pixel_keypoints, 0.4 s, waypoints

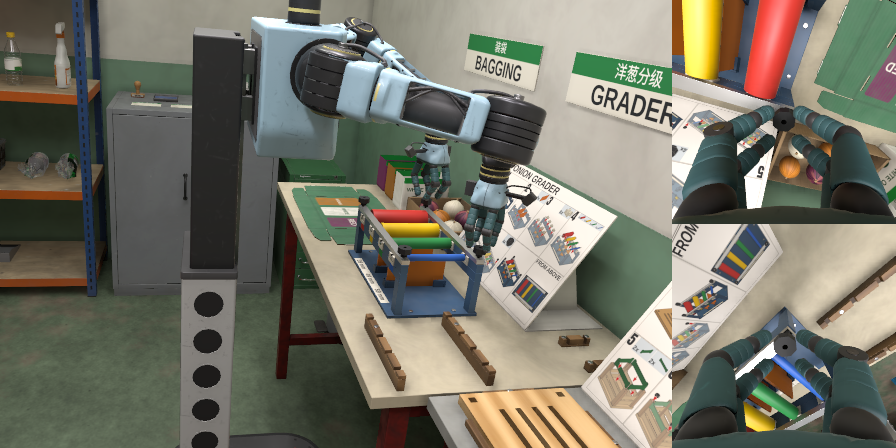R 309 35 1269, -9 93 35, -51 25 -82, 24, tips 18 -20 131, 19 20 131, -19 20 131, -19 -20 131. L 239 -82 1557, -10 93 35, -50 -35 79, 19, tips 19 17 131, 19 -18 131, -19 -18 131, -19 17 131. Base. Camera 620, 10 -93 -35

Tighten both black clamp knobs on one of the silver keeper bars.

R652454504t500500500i500501500m500500500r500500500 L596394504586458502593464506t500500500i500500500m500500500r500500500 B500500500
